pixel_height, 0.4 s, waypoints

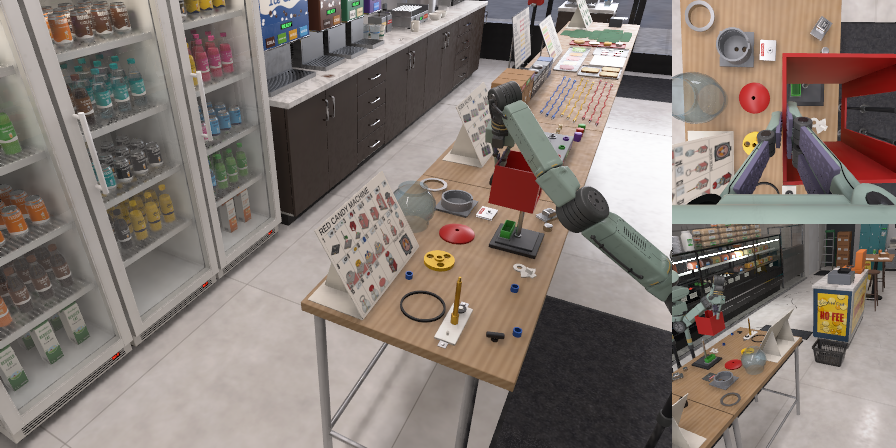R 485 664 1396, 17 94 30, 86 1 -50, 4. Base. Camera 998, -2 53 85, 100 3 0

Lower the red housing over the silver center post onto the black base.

R510154329500501499496 B500500500
